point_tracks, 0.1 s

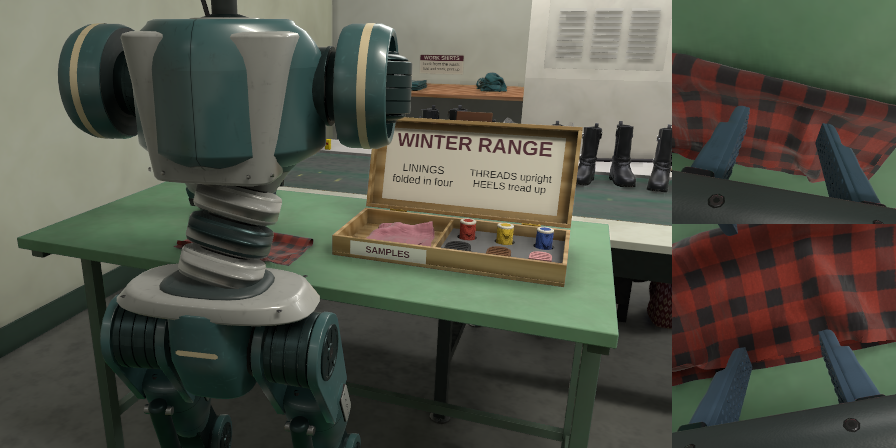R -240 10 1354, 14 78 62, 93 11 -34, 56. L -188 -19 1449, -8 99 10, 92 11 -36, 56. Base. Camera 493, 0 -95 -31
0: (211.6, 183.1, 1.281)
1: (210.7, 225.7, 1.368)
2: (241.0, 229.6, 1.341)
10: (258.7, 163.7, 1.437)
11: (269.5, 216.5, 1.436)
12: (241.2, 213.0, 1.463)
base: (0.000, 0.000, 0.000)

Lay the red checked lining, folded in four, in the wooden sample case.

0: (213.9, 195.5, 1.294)
1: (212.8, 236.9, 1.381)
2: (242.9, 241.0, 1.355)
10: (258.3, 175.7, 1.443)
11: (269.1, 228.2, 1.442)
12: (240.9, 224.5, 1.469)
